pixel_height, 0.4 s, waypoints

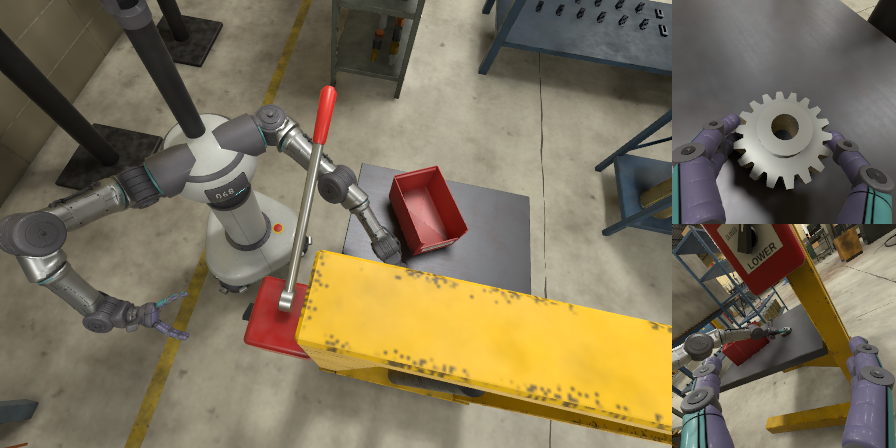R -321 793 117, 100 5 0, -3 48 -88, 83, tips 0 -50 96, 8 49 97, -8 49 97. L 256 1007 230, 53 65 -55, -72 0 -69, 59, tips 0 35 97, 8 -35 97, -8 -35 97. Camera 1022, 3 92 40, 100 -3 0

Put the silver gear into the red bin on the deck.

R184314236502502499500 L410287031500500500482t500455480i500540488m500540488
